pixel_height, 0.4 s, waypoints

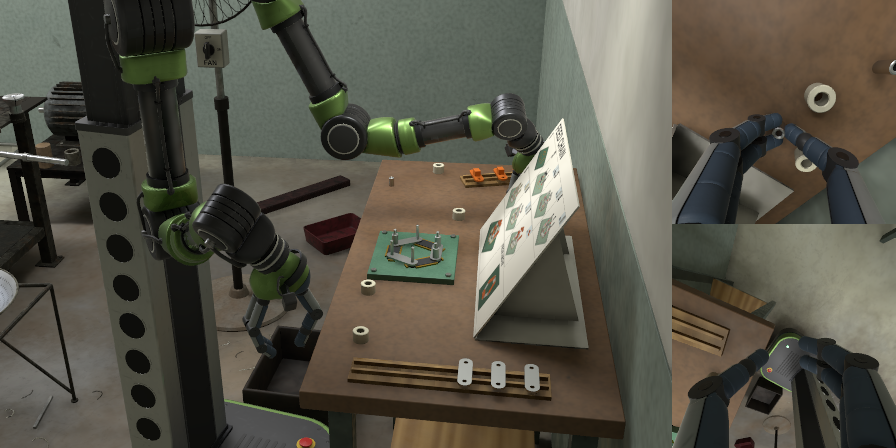R -99 723 1067, 0 100 0, -94 0 -33, 33, tips 0 -26 145, 12 24 146, -12 24 146. L 408 794 1676, 0 100 0, 92 0 40, 0, tips 0 8 145, 12 -11 147, -12 -8 146. Base. Camera 820, -1 44 90, 100 3 0

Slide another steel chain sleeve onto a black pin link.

R283341097500500500499t500501500i500500500m500500500 L524180086499500501500t500496498i500505498m500502499 B500500500
